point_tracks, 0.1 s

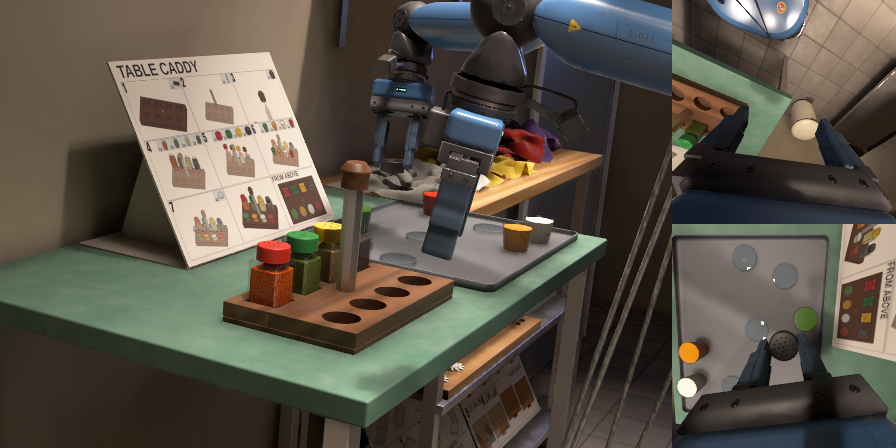R 92 -104 1793, -17 98 -10, -96 -14 25, 39. L 107 8 1092, -25 94 25, -20 20 -96, 94. Base. Camera 422, 8 -97 -23
0: (404.3, 85.3, 1.806)
1: (410.2, 160.1, 1.786)
2: (374.4, 155.6, 1.800)
10: (479.1, 113.1, 1.062)
11: (437.9, 244.3, 1.037)
12: (450.6, 219.6, 1.146)
base: (0.000, 0.000, 0.000)

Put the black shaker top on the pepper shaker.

0: (392.8, 82.3, 1.781)
1: (406.1, 157.8, 1.769)
2: (372.8, 155.6, 1.764)
10: (479.1, 113.2, 1.061)
11: (437.8, 244.4, 1.037)
12: (450.6, 219.7, 1.146)
